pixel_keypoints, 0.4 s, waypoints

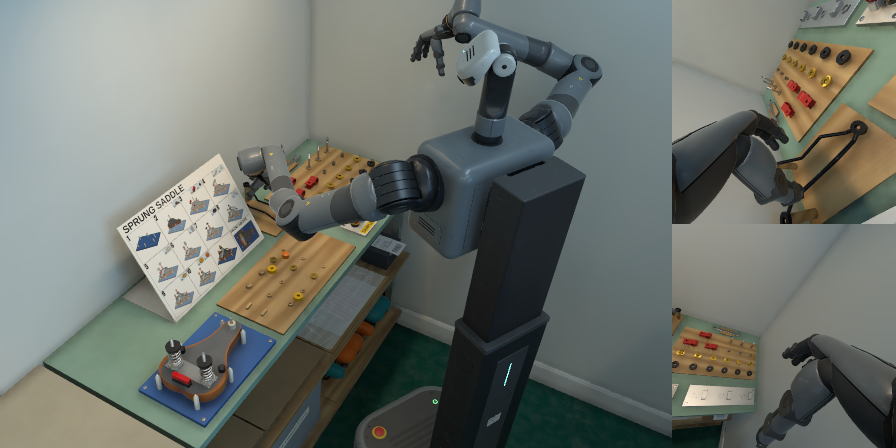R 273 -471 1891, -3 79 62, -54 -53 65, 96, tips 17 -13 122, 29 106 123, 6 107 125, -18 107 121. L -251 -107 2039, -37 61 70, -47 53 -71, 62, tips 17 -8 124, 27 -86 125, 6 -86 124, -13 -40 67. Base. Camera 1287, 3 -79 -62

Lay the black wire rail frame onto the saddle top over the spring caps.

R596201499 L432441523413488521429466523t500499500i500500500m500500500r500500500 B500500500
